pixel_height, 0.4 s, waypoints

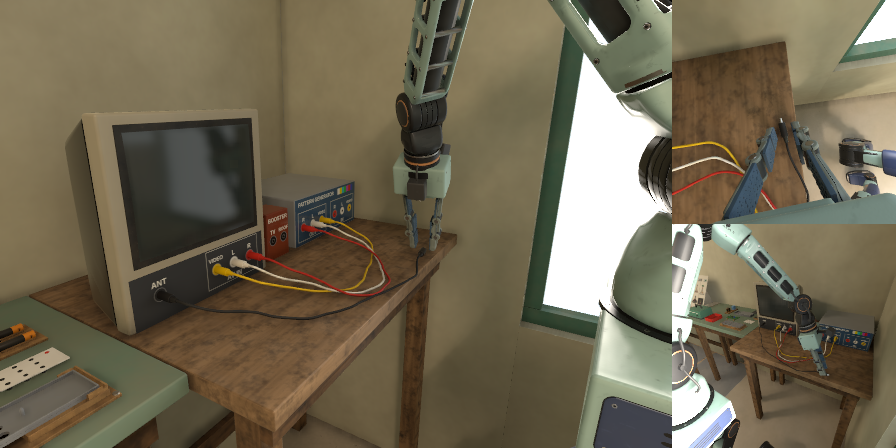R 182 276 814, 14 93 34, 92 1 -40, 28. Camera 318, 0 29 96, 100 0 0

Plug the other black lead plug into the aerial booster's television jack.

R421246023500501500500
